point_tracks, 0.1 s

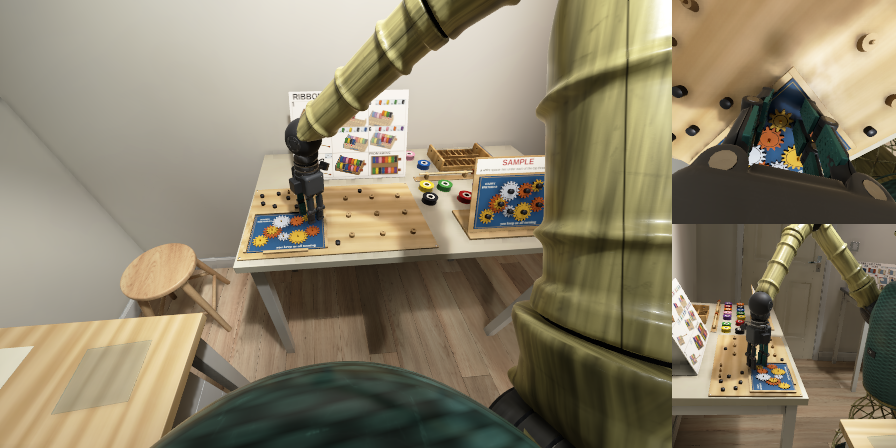R -75 -37 704, 0 72 70, 59 56 -58, 38. Camera 1300, 0 -71 -70
0: (306.7, 177.1, 0.620)
1: (305.2, 206.0, 0.721)
2: (315.5, 216.1, 0.687)

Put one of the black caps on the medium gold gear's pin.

0: (306.6, 175.7, 0.617)
1: (305.1, 204.9, 0.718)
2: (315.4, 215.0, 0.684)
